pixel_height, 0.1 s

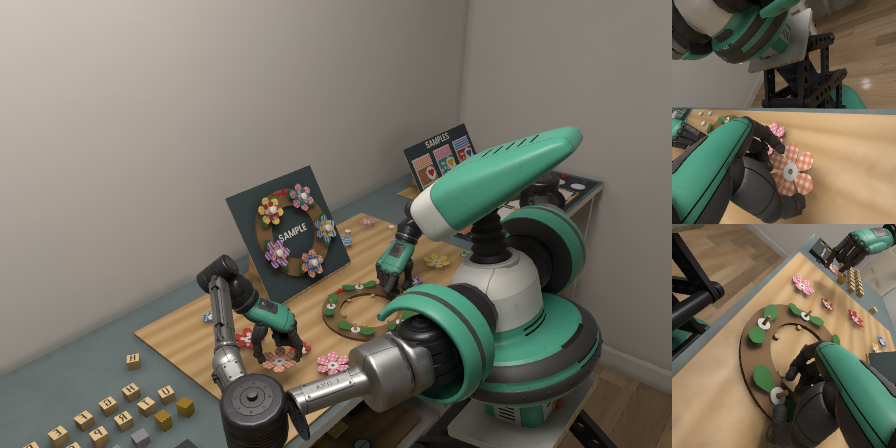R 144 802 1179, 4 100 -1, -66 2 -75, 18, tips 17 24 107, 17 70 108, 7 44 74, -10 41 66, -22 39 59. L -132 750 883, 0 100 0, -100 0 -4, 35, tips 15 -12 124, 15 -82 126, 6 -43 72, -10 -40 63, -22 -40 57. Base. Camera 829, -1 45 89, 100 2 0

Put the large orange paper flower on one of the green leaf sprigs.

R399283057500498500500t500499500i500500500m500500500r500500500l500500500 L280348082500473500497t500498500i500501500m500500501r500500500l500500500 B500500500
